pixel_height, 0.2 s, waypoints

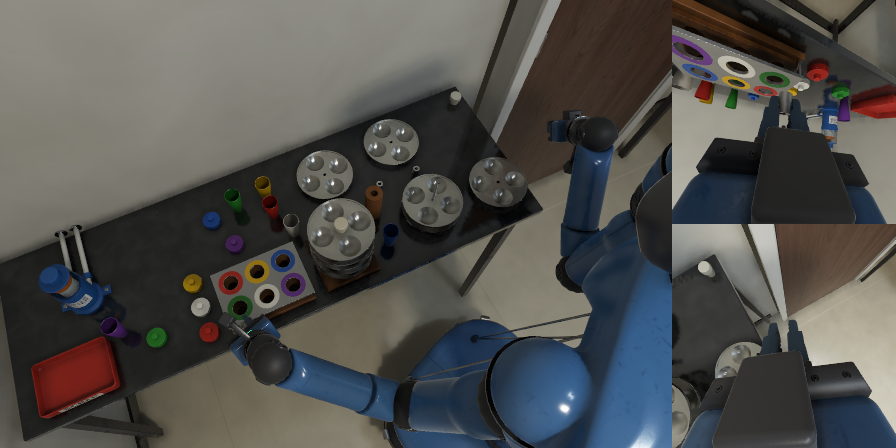R 537 1074 778, 0 76 64, 100 -5 6, 14. L -241 1105 275, -43 75 50, -76 0 -65, 17. Base. Camera 1234, -3 90 43, 100 3 0

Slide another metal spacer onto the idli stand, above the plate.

R554126161 L242324128500500500483 B489455515
